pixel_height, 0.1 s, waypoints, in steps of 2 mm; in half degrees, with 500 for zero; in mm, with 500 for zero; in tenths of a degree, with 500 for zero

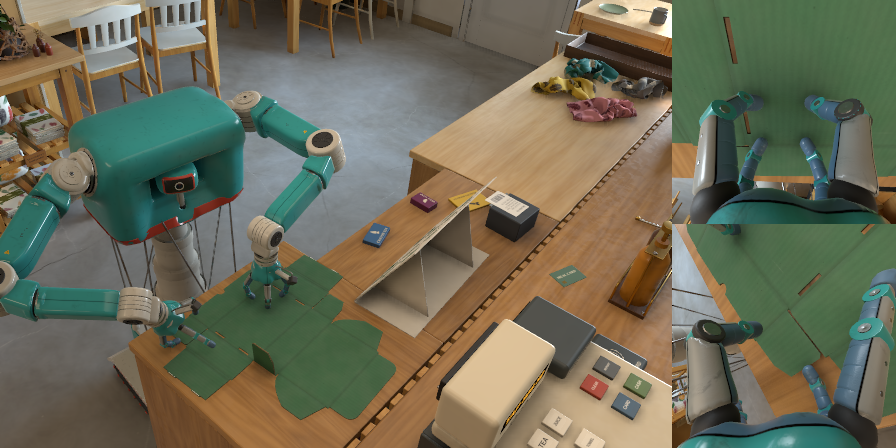R -305 1142 990, 35 81 47, -49 58 -65, 66, tips 0 -38 118, 96 0 109, 0 41 119, -95 0 109. L -121 1158 1123, 0 100 0, 14 0 -99, 62, tips 0 38 123, 38 0 123, 0 -38 123, -37 0 123. Base. Camera 1973, 3 63 78, 100 -5 0

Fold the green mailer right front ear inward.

R187323416510500494485t500500500i500500500m500485497r499500498 L266296402499499500501t500500500i501500501m500500501r499500501 B500500500
